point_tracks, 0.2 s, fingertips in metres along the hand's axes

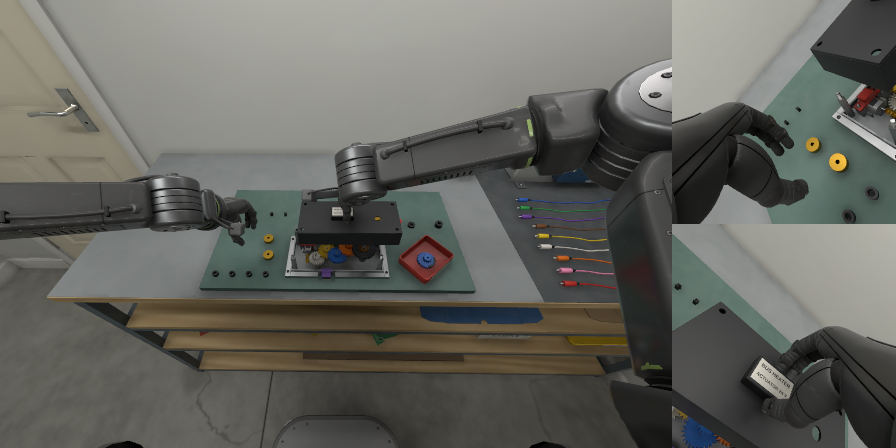R 23 -26 556, 0 66 75, 1 -75 66, 24, tips 13 21 104, 20 58 105, 5 58 105, -9 34 48, -18 34 43. L -196 18 557, 0 66 75, -19 74 -65, 34, tips 13 -16 104, 20 -62 106, 5 -63 105, -9 -34 56, -18 -33 50. Base. Head 0 49. Camera 558, 0 -66 -75
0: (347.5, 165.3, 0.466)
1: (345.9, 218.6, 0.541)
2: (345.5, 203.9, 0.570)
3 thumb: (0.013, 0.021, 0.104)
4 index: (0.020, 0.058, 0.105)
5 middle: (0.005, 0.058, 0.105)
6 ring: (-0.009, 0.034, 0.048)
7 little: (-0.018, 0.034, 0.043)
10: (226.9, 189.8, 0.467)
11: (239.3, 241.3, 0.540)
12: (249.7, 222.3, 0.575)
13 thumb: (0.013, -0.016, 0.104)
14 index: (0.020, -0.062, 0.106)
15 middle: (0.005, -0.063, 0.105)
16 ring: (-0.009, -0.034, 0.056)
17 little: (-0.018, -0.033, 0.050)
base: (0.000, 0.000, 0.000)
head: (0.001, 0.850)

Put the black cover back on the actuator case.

0: (334.3, 176.7, 0.456)
1: (334.5, 227.0, 0.536)
2: (334.6, 216.6, 0.556)
3 thumb: (0.016, 0.048, 0.093)
4 index: (0.018, 0.044, 0.101)
5 middle: (0.004, 0.045, 0.099)
6 ring: (-0.009, 0.034, 0.047)
10: (226.7, 189.9, 0.467)
11: (239.2, 241.3, 0.540)
12: (249.5, 222.4, 0.574)
15 middle: (0.005, -0.062, 0.105)
16 ring: (-0.009, -0.034, 0.055)
head: (0.000, 0.850)
